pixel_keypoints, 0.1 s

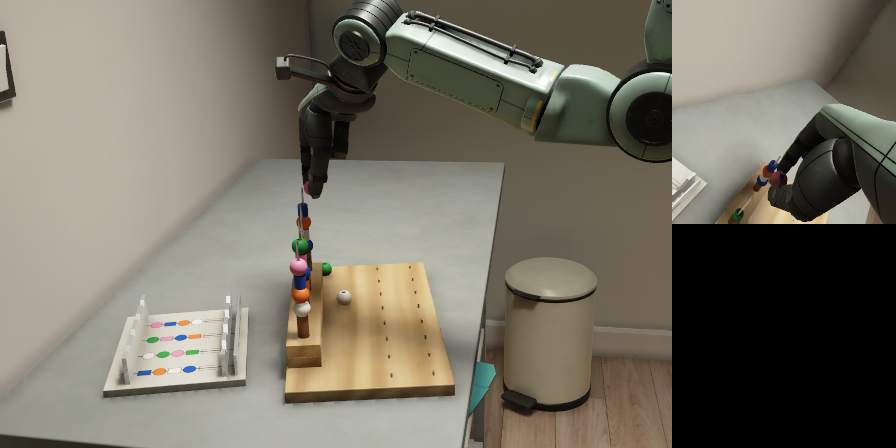R -32 -60 1208, -12 94 32, -20 -34 92, 6, tips 19 39 148, 21 75 150, 9 54 76, -13 52 68. Camera 567, -5 -94 -35

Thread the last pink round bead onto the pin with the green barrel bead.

R475311480467442482464435478t501509498i501491497m500500500r500500500
